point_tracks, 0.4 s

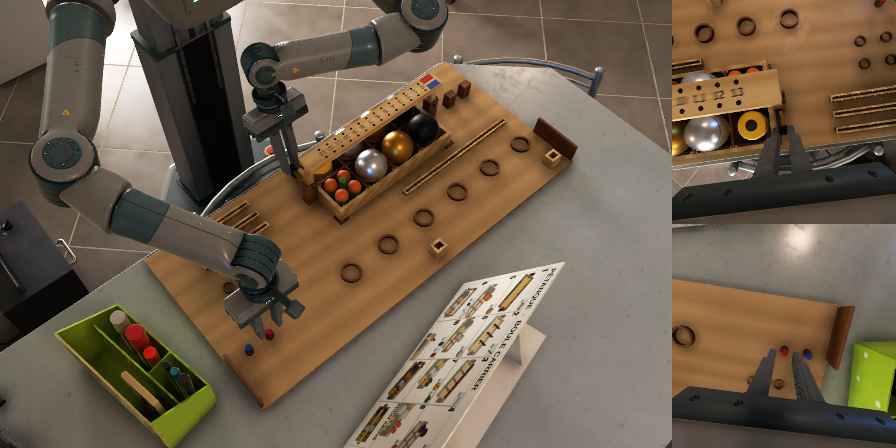R -130 195 1312, 0 52 85, -76 55 -34, 30. L -100 -128 1498, 17 68 72, -77 54 -34, 14. Base. Camera 2181, 0 -53 -85
0: (261.6, 297.6, 1.209)
1: (277.5, 316.9, 1.320)
2: (256.8, 332.5, 1.303)
10: (276.8, 121.4, 1.412)
11: (283.1, 168.4, 1.492)
12: (295.4, 160.4, 1.504)
base: (0.000, 0.000, 0.000)

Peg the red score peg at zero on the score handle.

0: (261.2, 298.0, 1.209)
1: (277.2, 317.2, 1.320)
2: (256.4, 332.8, 1.303)
10: (276.8, 122.0, 1.414)
11: (285.6, 167.2, 1.497)
12: (292.9, 162.5, 1.504)
